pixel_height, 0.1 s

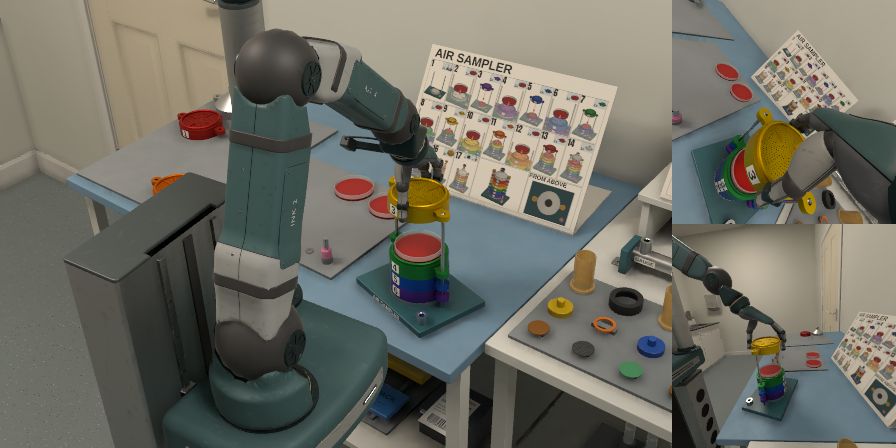R 89 871 1348, -2 100 -4, 49 4 87, 96, tips 14 -5 124, 22 111 121, 4 111 122. Base. Camera 1085, -3 56 83, 100 6 0

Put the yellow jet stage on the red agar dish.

R414205205500500500490t502534501i498473506m500486501 B500500500
